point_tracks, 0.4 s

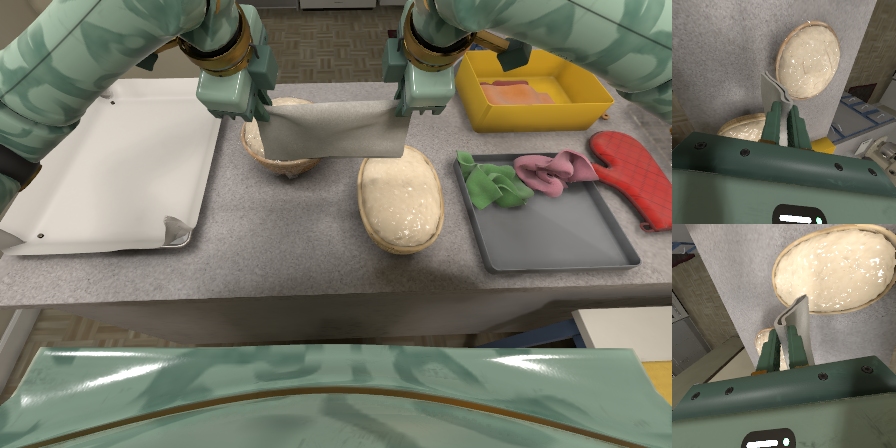R 99 -180 423, -2 9 100, 4 100 -9, 12. L -109 -171 418, 7 10 99, 15 -98 9, 10. Base. Head 0 60. Camera 549, 0 -50 -87
0: (430.3, 44.2, 0.303)
1: (401.2, 91.7, 0.424)
2: (402.5, 112.1, 0.422)
10: (223.8, 48.9, 0.299)
11: (263.0, 97.1, 0.420)
12: (259.3, 116.7, 0.417)
base: (0.000, 0.000, 0.000)
head: (0.002, 1.049)

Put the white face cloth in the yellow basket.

0: (432.5, 44.2, 0.303)
1: (402.7, 93.1, 0.424)
2: (403.9, 111.0, 0.422)
10: (226.0, 48.7, 0.299)
11: (264.1, 98.4, 0.419)
12: (261.0, 115.2, 0.417)
base: (0.014, -0.105, -0.031)
